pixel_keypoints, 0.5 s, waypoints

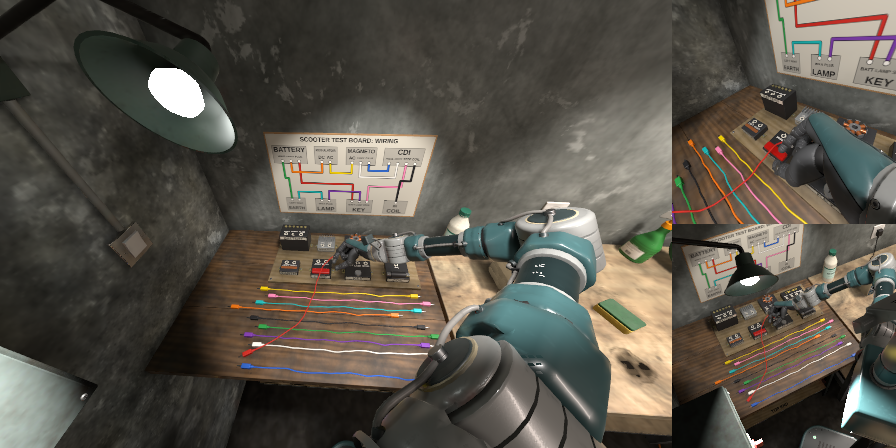R 3 133 750, -66 69 32, -33 -63 70, 4, tips 15 33 124, 16 61 126, 7 43 72, -10 41 62, -22 39 58. Base. Camera 717, 0 -75 -66

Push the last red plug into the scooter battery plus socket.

R496562429473605430471594431t500500500m499500502r500500503l501499502 B500500500
